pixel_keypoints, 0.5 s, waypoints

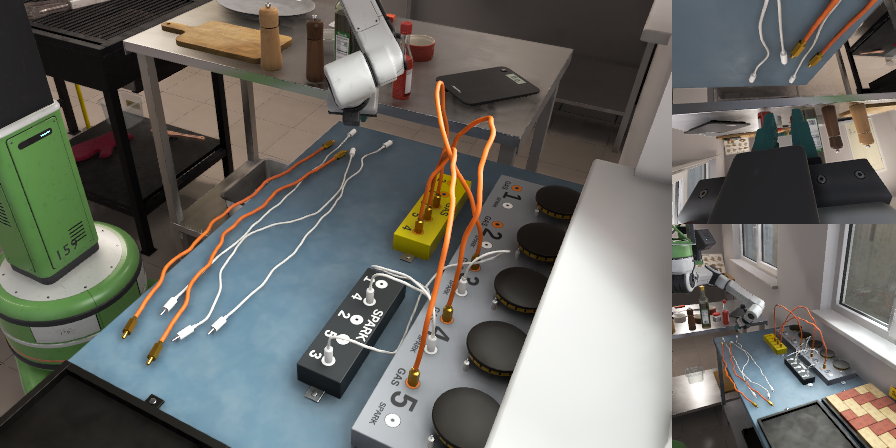R 42 -230 1253, 9 8 99, -99 -9 10, 20. Base. Camera 721, 1 -79 -61

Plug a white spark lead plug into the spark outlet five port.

R513346604546372576531363588 B500500500
